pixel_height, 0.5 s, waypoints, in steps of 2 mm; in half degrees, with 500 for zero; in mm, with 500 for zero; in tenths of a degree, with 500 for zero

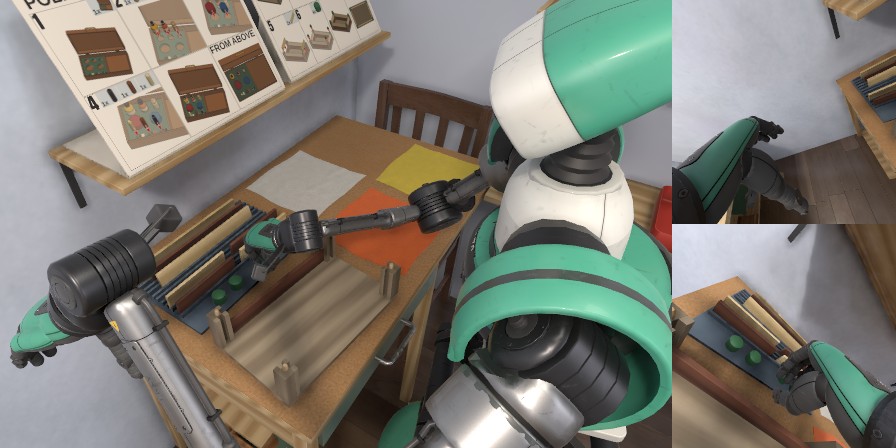R -152 698 691, -4 97 24, -79 -18 58, 13, tips 15 33 124, 21 61 125, 4 61 125, -13 62 121, -28 63 109. L -288 474 316, 0 100 0, 94 0 -33, 96, tips 15 12 123, 21 -106 124, 4 -106 125, -13 -107 122, -28 -104 102. Base. Camera 1585, 0 65 76, 100 0 0

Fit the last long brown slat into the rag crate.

R203228438483492508499t500500500i500500500m500500500r500500500l500501500 L093354555 B500500500
